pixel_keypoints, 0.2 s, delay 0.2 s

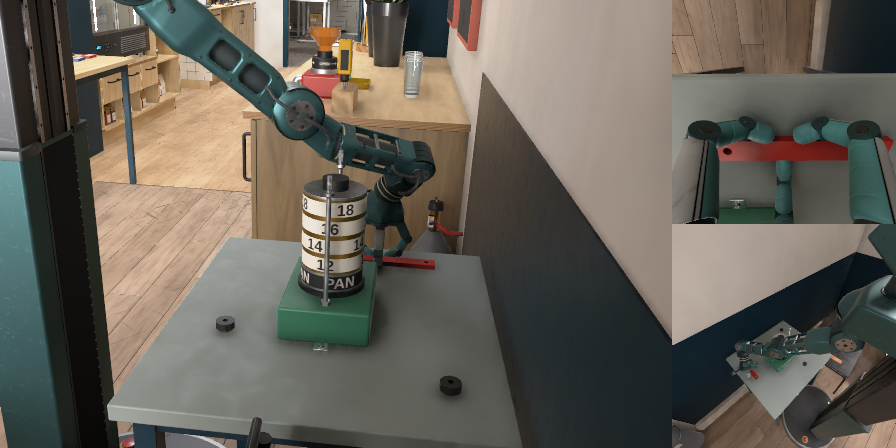R 90 80 1368, -3 93 36, 80 24 -55, 31, tips 0 -20 133, 18 10 133, -26 15 135. Base. Camera 561, 4 -93 -36

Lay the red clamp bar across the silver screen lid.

R545461494535538491549544497t500506496i490494493m517490491 B500500500
